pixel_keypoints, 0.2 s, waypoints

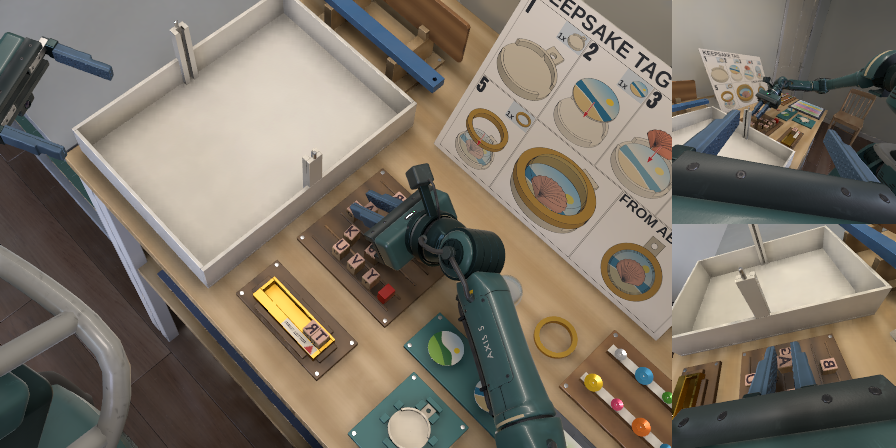R 43 -25 1160, -56 -30 77, 74 -60 30, 19. L -305 -136 1011, 94 35 -7, -34 84 -42, 110. Base. Camera 1092, 2 -45 -89

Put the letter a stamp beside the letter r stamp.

R569573474507534478517521473 L155278500
